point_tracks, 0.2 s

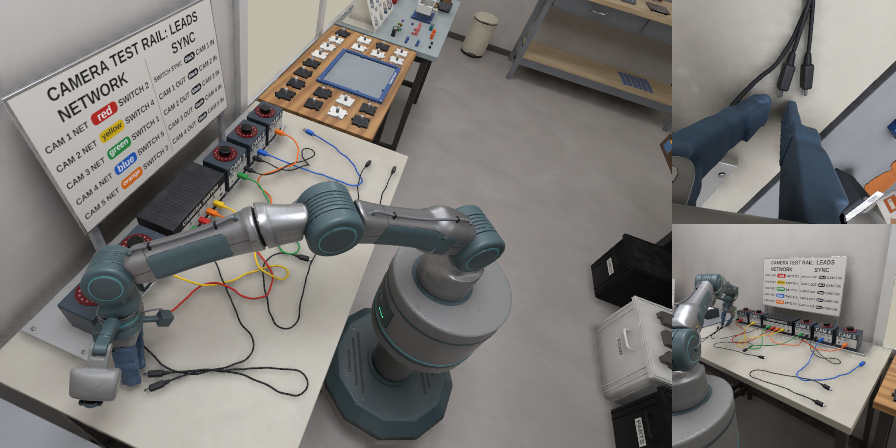R -400 299 754, -12 87 48, 18 49 -85, 17. Base. Camera 842, 17 -65 -74
0: (122.1, 330.4, 0.697)
1: (133.6, 367.6, 0.770)
2: (128.5, 383.3, 0.739)
base: (0.000, 0.000, 0.000)

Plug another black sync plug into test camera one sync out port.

0: (122.9, 332.1, 0.700)
1: (134.4, 369.1, 0.773)
2: (129.3, 384.7, 0.741)
